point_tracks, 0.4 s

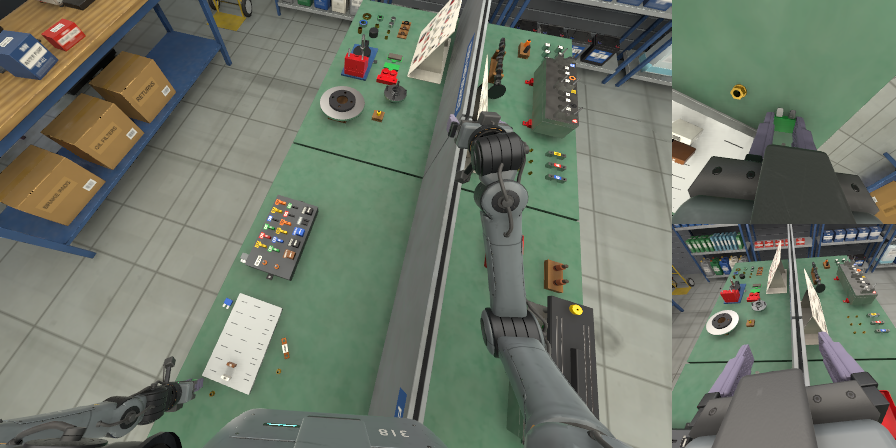R 343 -252 594, 23 -61 76, 97 17 -17, 94. L -488 550 816, 0 36 93, -100 6 -2, 28. Base. Camera 973, 0 -36 -93
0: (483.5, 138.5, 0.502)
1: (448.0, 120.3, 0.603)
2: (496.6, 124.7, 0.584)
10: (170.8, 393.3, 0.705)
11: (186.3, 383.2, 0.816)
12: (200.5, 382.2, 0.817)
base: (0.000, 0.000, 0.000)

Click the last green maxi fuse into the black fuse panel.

0: (483.6, 138.5, 0.502)
1: (448.0, 120.3, 0.603)
2: (496.6, 124.7, 0.584)
10: (169.1, 394.2, 0.697)
11: (189.1, 383.6, 0.809)
12: (195.0, 383.2, 0.809)
